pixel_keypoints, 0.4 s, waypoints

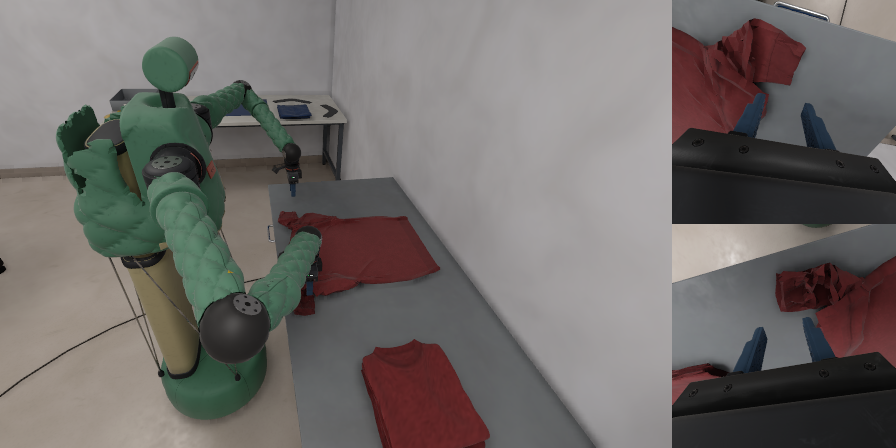R -97 217 1187, -5 81 59, -22 -58 78, 48. L -218 -165 1704, -5 81 58, -22 -58 79, 48. Base. Camera 1814, 5 -81 -58

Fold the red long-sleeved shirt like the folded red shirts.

R467590562469634561464613556 L451450540451474539451485539 B500500500
